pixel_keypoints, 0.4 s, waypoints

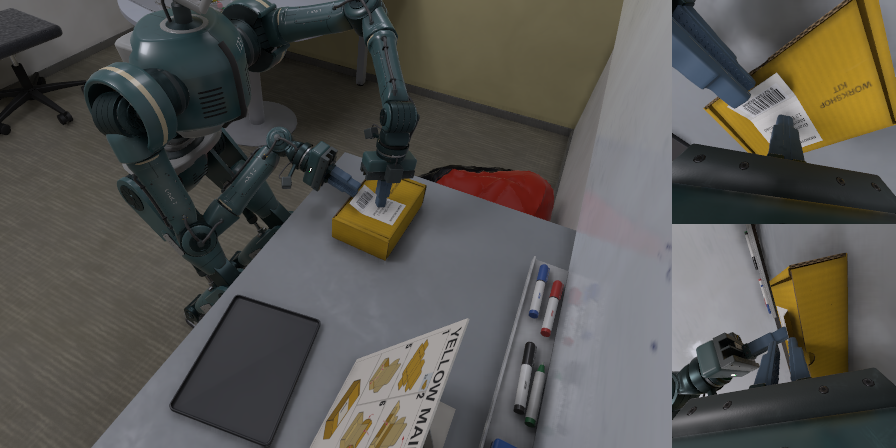R 41 -83 1037, 83 55 -13, -25 56 79, 14. L 104 -53 1028, -11 79 61, 96 -7 27, 0. Base. Camera 1531, 3 -69 -72

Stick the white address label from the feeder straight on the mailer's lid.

R450391470496417455488446484 L541380499536448499528449499 B500500500
